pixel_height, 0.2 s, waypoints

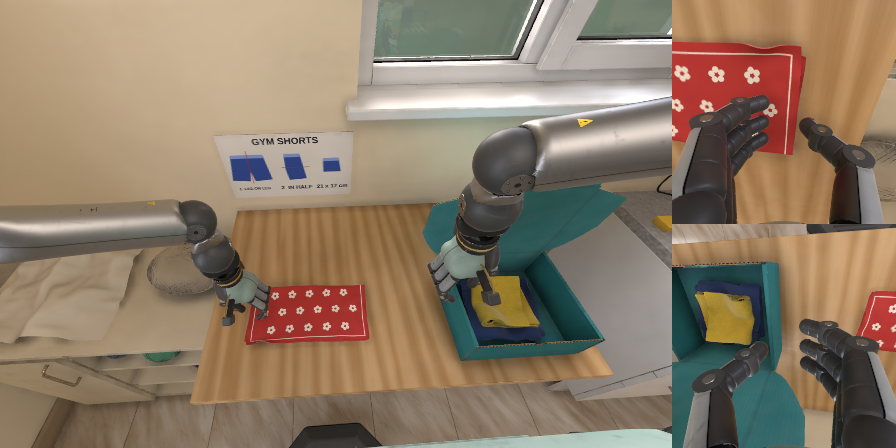R 248 495 277, 16 99 2, -98 17 -11, 33, tips 0 -26 145, 23 25 147, 0 25 147, -23 25 147. L -216 664 306, 8 100 -1, -100 8 -2, 32, tips 0 26 145, 23 -24 147, 0 -24 147, -23 -24 147. Base. Camera 720, 0 75 66, 100 0 0

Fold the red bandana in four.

R460282225500505499499t500502500i500500500m500500500r500500500 L251307051500498499499t500499500i500500500m500501500r500500500 B500500500
